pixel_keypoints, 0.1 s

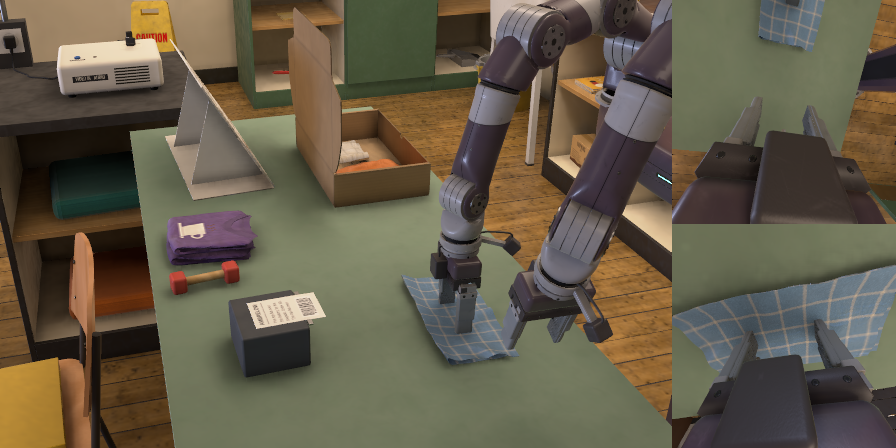R 209 152 1428, 0 88 47, -18 -46 87, 83. L 276 154 1146, -8 65 75, 97 -11 20, 60. Base. Camera 815, -1 -89 -47

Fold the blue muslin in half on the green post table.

R622541502626656502608605504 L718585500 B500500500
